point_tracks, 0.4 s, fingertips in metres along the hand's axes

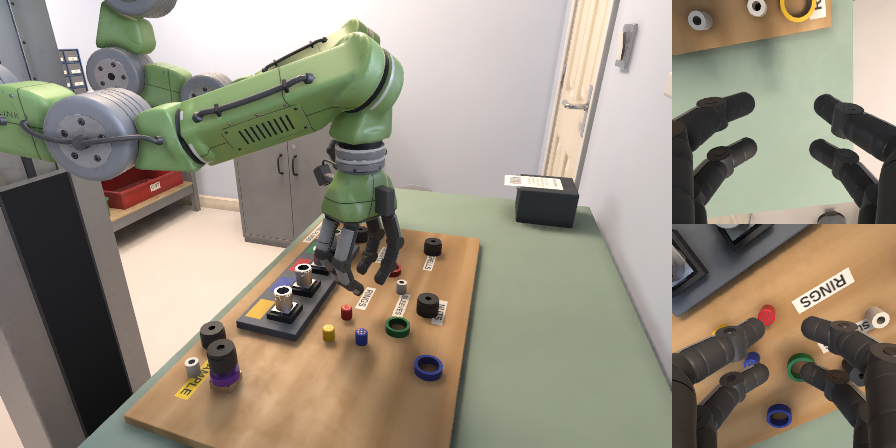R 32 68 570, 2 91 41, 78 -27 56, 24, tips 18 -20 147, 18 20 147, -18 20 146, -18 -20 146. L 44 -114 916, 2 92 40, -85 -19 49, 40, tips 18 28 147, 18 -28 147, -18 -28 146, -18 28 147. Base. Camera 374, -2 -91 -40
0: (359.1, 189.6, 0.521)
1: (346.5, 279.3, 0.558)
2: (370.9, 268.3, 0.582)
3 thumb: (0.018, -0.020, 0.147)
4 index: (0.018, 0.020, 0.147)
5 middle: (-0.018, 0.020, 0.146)
6 ring: (-0.018, -0.020, 0.146)
10: (355.2, 114.1, 0.868)
11: (343.6, 168.7, 0.931)
12: (367.6, 172.3, 0.902)
13 thumb: (0.018, 0.028, 0.147)
14 index: (0.018, -0.028, 0.147)
15 middle: (-0.018, -0.028, 0.146)
16 ring: (-0.018, 0.028, 0.147)
base: (0.000, 0.000, 0.000)

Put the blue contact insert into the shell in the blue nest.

0: (370.3, 215.0, 0.467)
1: (357.0, 313.1, 0.503)
2: (381.7, 298.2, 0.530)
3 thumb: (0.018, -0.021, 0.147)
5 middle: (-0.018, 0.019, 0.147)
6 ring: (-0.018, -0.019, 0.147)
10: (355.2, 114.1, 0.867)
11: (343.6, 168.7, 0.930)
12: (367.6, 172.3, 0.901)
13 thumb: (0.018, 0.028, 0.146)
14 index: (0.018, -0.029, 0.147)
15 middle: (-0.018, -0.028, 0.147)
16 ring: (-0.018, 0.027, 0.146)
